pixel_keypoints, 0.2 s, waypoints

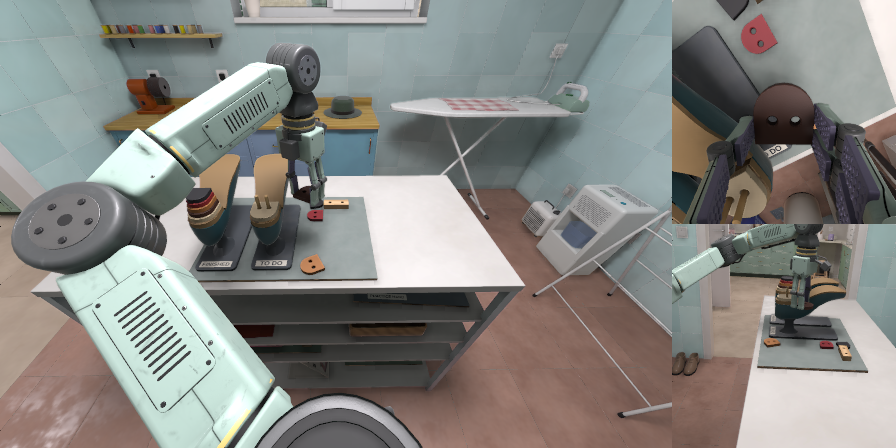R -72 -78 565, 0 75 66, 86 33 -38, 53. Camera 1342, 0 -75 -66

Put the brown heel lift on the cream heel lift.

R462372487458440492477454485
